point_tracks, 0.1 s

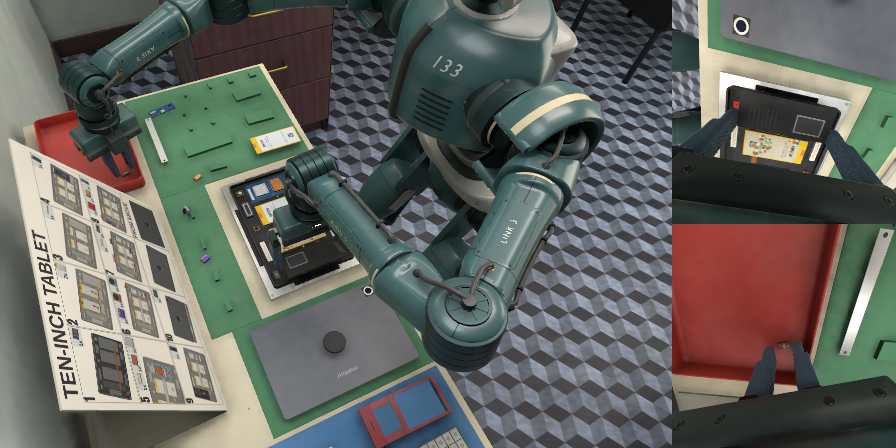R -425 -115 1026, -5 56 83, 70 -57 43, 22. L -47 42 910, -6 55 83, -90 33 -28, 109. Base. Camera 1693, 5 -55 -83
0: (101.3, 121.4, 0.927)
1: (111.5, 170.4, 1.017)
2: (129.9, 159.3, 1.035)
10: (309.4, 207.8, 0.810)
11: (274.0, 260.0, 0.892)
12: (341.3, 234.7, 0.928)
base: (0.000, 0.000, 0.000)

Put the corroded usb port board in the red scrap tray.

0: (101.3, 114.9, 0.908)
1: (113.0, 164.6, 1.000)
2: (129.1, 155.1, 1.015)
10: (321.1, 223.9, 0.779)
11: (286.0, 275.5, 0.862)
12: (350.3, 250.5, 0.896)
